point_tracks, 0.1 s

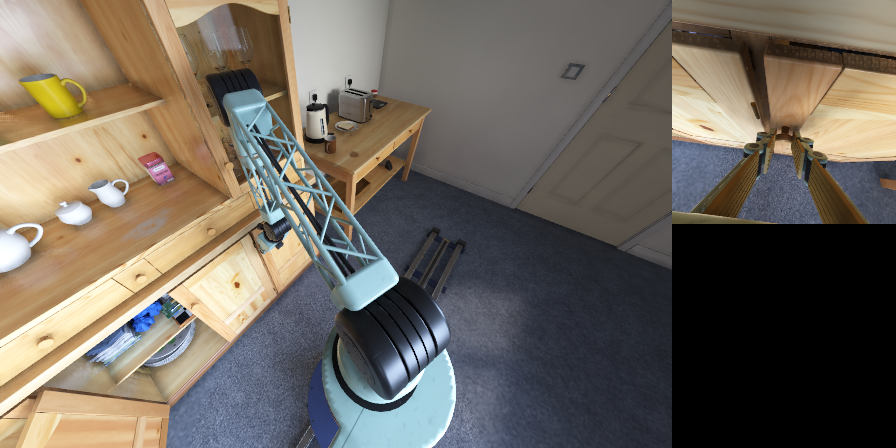R -371 129 1202, -39 35 85, 61 -59 53, 30. Camera 1584, 0 -67 -74
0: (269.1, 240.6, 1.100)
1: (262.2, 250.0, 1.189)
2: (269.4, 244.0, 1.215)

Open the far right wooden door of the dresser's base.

0: (270.3, 241.0, 1.098)
1: (265.4, 248.7, 1.194)
2: (268.2, 246.2, 1.205)
